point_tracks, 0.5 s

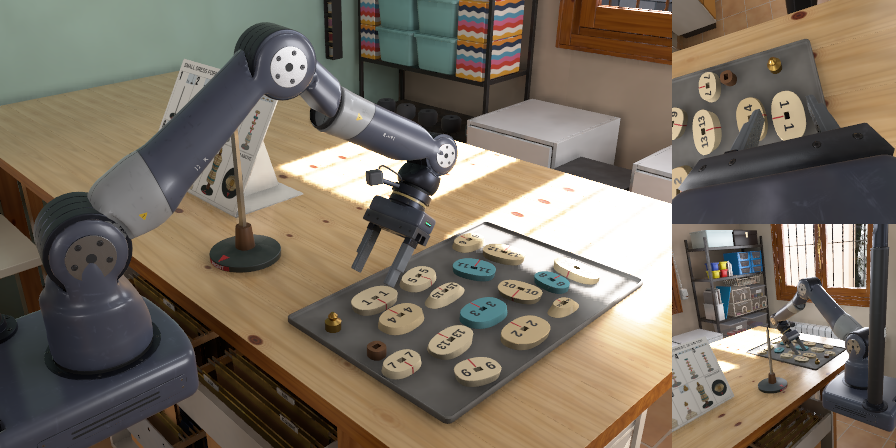R 65 80 1187, -44 90 -7, -70 -29 65, 63. Base. Camera 647, -3 -90 -43
0: (404.4, 206.4, 1.196)
1: (392.4, 279.0, 1.160)
2: (355.9, 262.4, 1.215)
base: (0.000, 0.000, 0.000)

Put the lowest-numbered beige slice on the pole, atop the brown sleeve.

0: (405.5, 207.7, 1.196)
1: (392.7, 280.1, 1.160)
2: (356.4, 263.2, 1.215)
base: (0.000, 0.000, -0.001)
